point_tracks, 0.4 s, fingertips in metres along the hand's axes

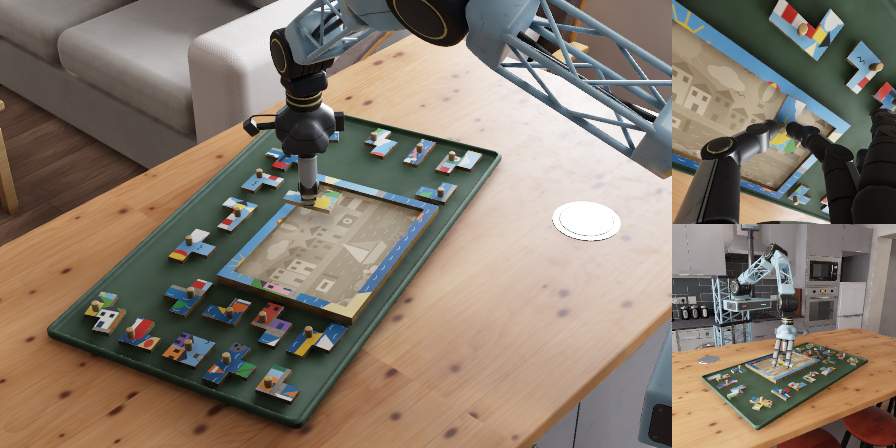R -49 -62 1947, 2 77 63, -7 -63 77, 9, tips 0 -19 176, 30 116 165, 0 13 178, -30 116 165. Base. Camera 1160, -3 -81 -58
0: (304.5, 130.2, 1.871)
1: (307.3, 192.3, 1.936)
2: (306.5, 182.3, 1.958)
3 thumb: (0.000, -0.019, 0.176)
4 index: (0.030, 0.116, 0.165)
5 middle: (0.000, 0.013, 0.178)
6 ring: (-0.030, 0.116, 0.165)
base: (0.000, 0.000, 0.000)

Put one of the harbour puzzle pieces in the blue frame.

0: (277.9, 148.9, 1.827)
1: (281.2, 210.0, 1.896)
2: (287.8, 203.6, 1.908)
3 thumb: (0.000, -0.018, 0.175)
4 index: (0.030, 0.116, 0.164)
5 middle: (0.000, 0.010, 0.177)
6 ring: (-0.030, 0.116, 0.164)
